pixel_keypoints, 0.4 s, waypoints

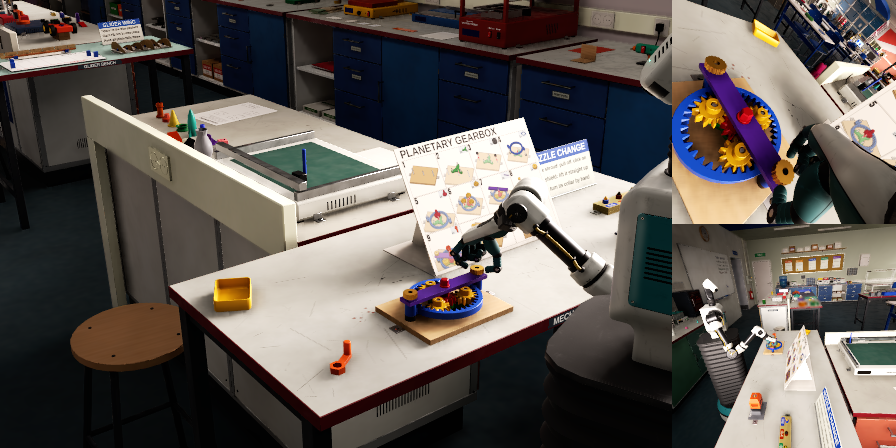R 321 109 1851, 3 92 38, -87 -16 46, 24, tips 16 20 106, 16 74 108, 6 44 73, -10 40 64, -21 39 56. Base. Camera 885, -3 -92 -38

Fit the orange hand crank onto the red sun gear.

R641476493647552494632548492t500500500i500499500m500500501r500500501l501499503 B500500500
